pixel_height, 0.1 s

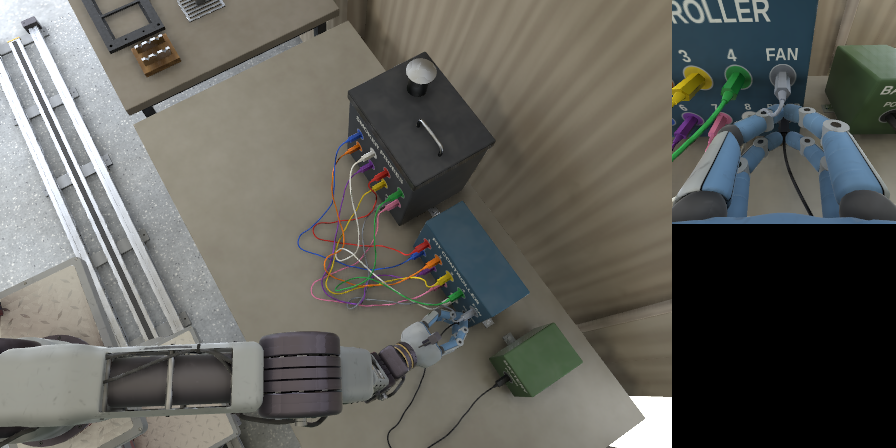R 273 1104 143, 80 36 48, 51 -1 -86, 0, tips 19 -6 146, 18 6 146, -18 9 146, -18 -9 146. Base. Camera 1175, 0 95 32, 100 0 0

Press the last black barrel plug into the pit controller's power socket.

R450325077501500499546t500473500i500526500m500524500r500476500 B500500500
